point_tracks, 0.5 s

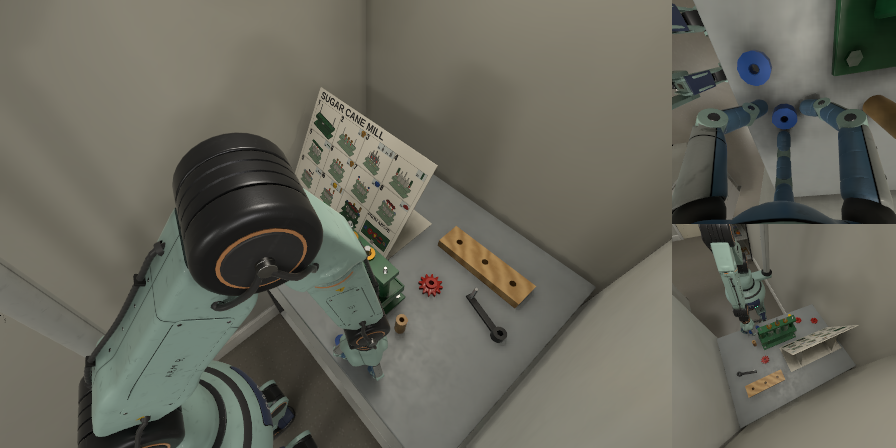R 63 297 769, 8 57 82, 100 -5 -6, 43, tips 0 -29 146, 25 15 147, -26 15 147. Base. Camera 1659, -7 -57 -82
0: (362.6, 339.2, 0.671)
1: (349.2, 355.3, 0.771)
2: (377.1, 354.7, 0.767)
3: (0.000, -0.029, 0.146)
4: (0.025, 0.015, 0.147)
5: (-0.026, 0.015, 0.147)
base: (0.000, 0.000, 0.000)

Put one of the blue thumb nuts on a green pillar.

0: (362.6, 339.4, 0.671)
1: (355.0, 355.3, 0.770)
2: (371.7, 354.8, 0.768)
3: (0.000, -0.016, 0.146)
4: (0.014, 0.009, 0.147)
5: (-0.015, 0.008, 0.147)
